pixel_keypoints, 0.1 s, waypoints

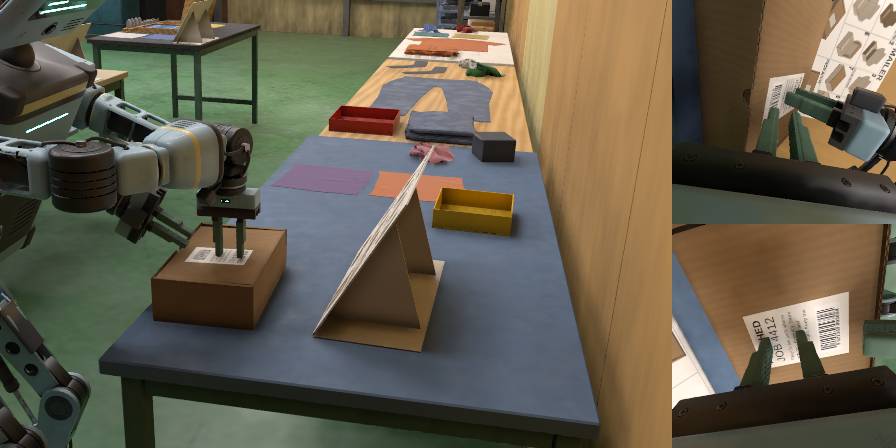R -203 50 1497, -3 94 34, -99 -7 11, 30. L -289 25 1498, 86 51 5, 50 -79 -35, 14. Base. Camera 662, 3 -94 -34

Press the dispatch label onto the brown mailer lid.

R392452501407543501379539501 L287465500 B500500500
